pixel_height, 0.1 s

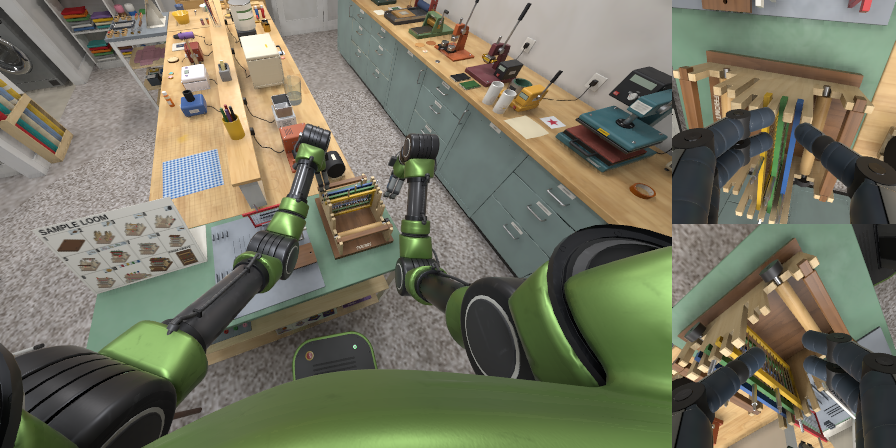R 194 634 531, -21 97 -10, -20 -15 -97, 30, tips 0 -24 146, 12 23 147, -12 23 147. L -54 655 575, 13 98 -14, -33 17 93, 16, tips 0 17 145, 12 -16 146, -12 -16 146. Base. Camera 899, 0 85 52, 100 0 0

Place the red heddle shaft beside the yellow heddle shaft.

R388189265500500500499t500500500i500500500m500500500 L299189221500499501501t500500500i500501500m500500500 B500500500
